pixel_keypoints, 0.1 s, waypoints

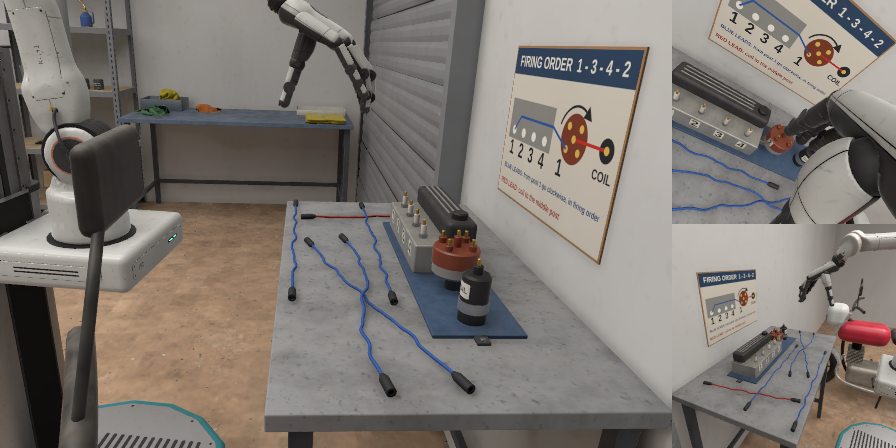R -23 -249 1039, -4 94 33, 99 7 -7, 136, tips 21 -16 175, 30 148 177, 6 149 178, -18 150 173, -40 147 146. Base. Camera 474, 4 -94 -33

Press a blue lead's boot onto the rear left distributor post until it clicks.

R490222500450313501526318501t500500500 B517441500
